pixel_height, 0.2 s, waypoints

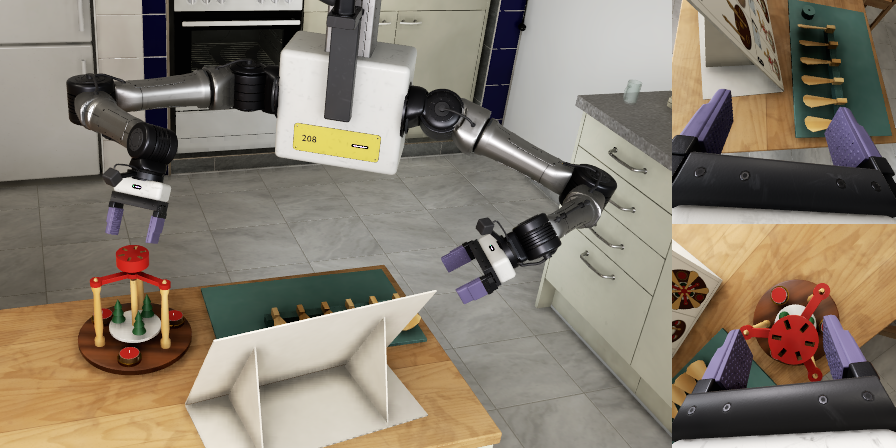R -316 839 1377, -14 85 -50, -96 0 26, 72. L 316 889 1377, -83 55 -12, -17 -4 98, 94. Base. Camera 1101, 4 50 87, 100 -9 0

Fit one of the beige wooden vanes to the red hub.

R156229262500490500500 L457277212 B500500500
